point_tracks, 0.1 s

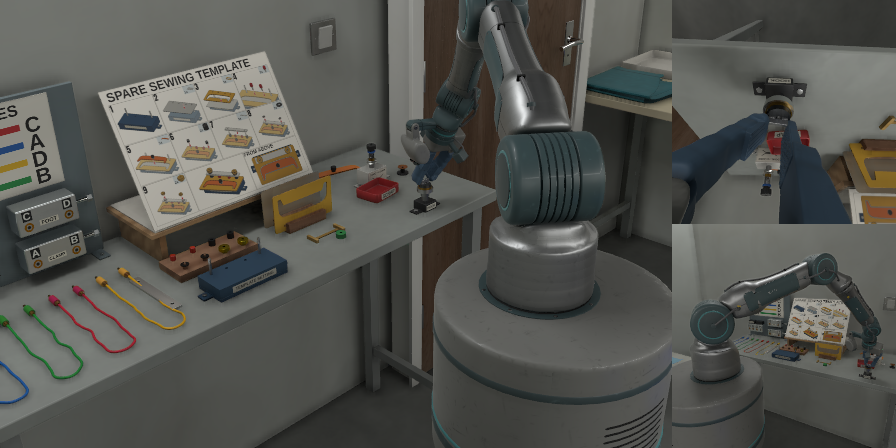R 199 -113 1897, -27 66 70, -87 14 -47, 20. Camera 832, -4 -90 -44
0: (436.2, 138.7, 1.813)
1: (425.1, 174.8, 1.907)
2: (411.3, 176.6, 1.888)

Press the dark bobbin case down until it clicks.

0: (436.0, 139.2, 1.813)
1: (427.5, 174.8, 1.910)
2: (408.5, 177.4, 1.884)
